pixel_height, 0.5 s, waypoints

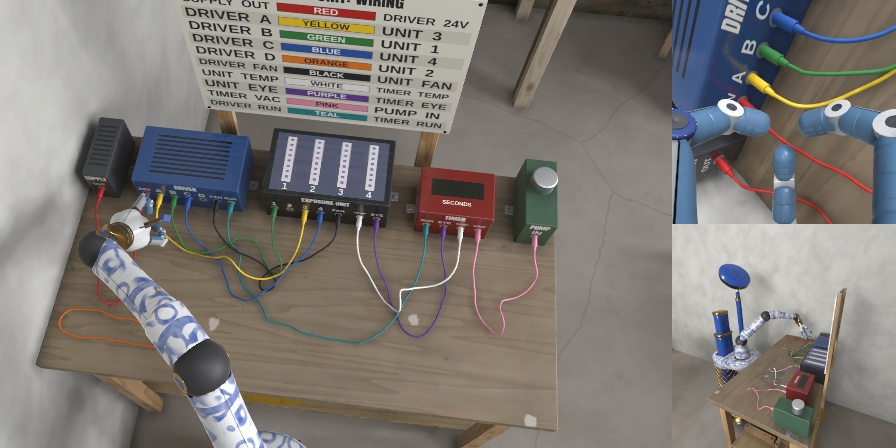R -414 1386 644, 13 78 61, -16 63 -76, 25, tips 0 -20 132, 18 10 132, -18 10 132. Base. Camera 1478, 0 91 42, 100 0 0

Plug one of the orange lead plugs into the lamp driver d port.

R151250084467555515503t500499500i501501500m499501500 B500500500
